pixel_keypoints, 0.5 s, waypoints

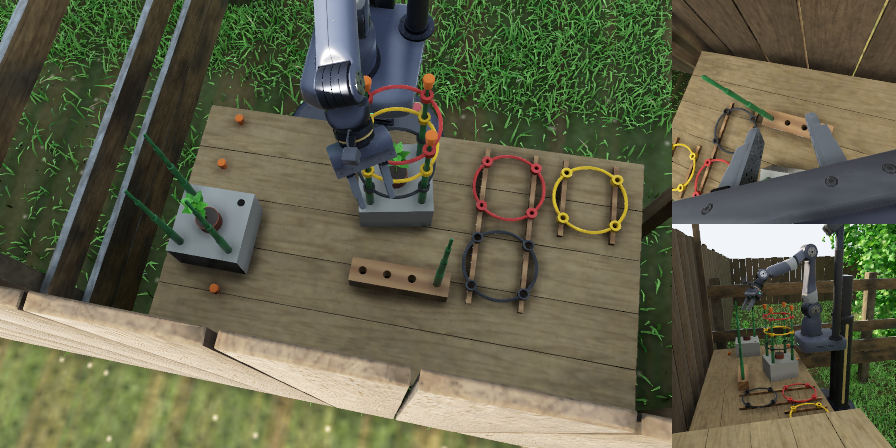R 73 -51 1083, 30 78 55, -93 36 1, 46. Base. Camera 2087, -8 -33 -94

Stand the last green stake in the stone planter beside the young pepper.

R585432504620492507592522499 B500500500
